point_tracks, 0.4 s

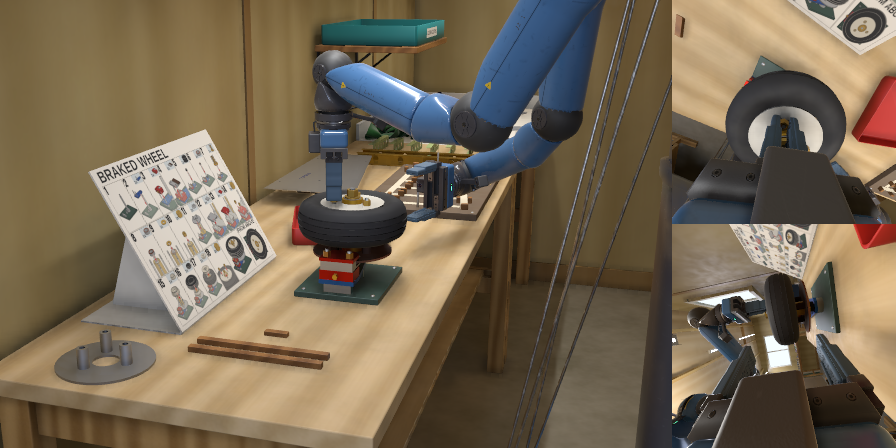R 163 -60 1759, -61 22 -76, 1 96 28, 88. L -4 -58 1571, 0 96 28, -2 -28 96, 12. Camera 556, -1 -96 -28
0: (443.3, 183.3, 1.850)
1: (413.9, 168.9, 1.744)
2: (413.0, 219.1, 1.774)
10: (332.6, 127.8, 1.538)
11: (332.8, 189.8, 1.587)
12: (333.0, 193.9, 1.556)

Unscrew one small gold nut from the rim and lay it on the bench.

0: (443.4, 183.3, 1.850)
1: (414.1, 168.8, 1.745)
2: (413.1, 219.1, 1.775)
10: (332.7, 127.9, 1.539)
11: (329.0, 191.1, 1.578)
12: (337.3, 192.7, 1.566)
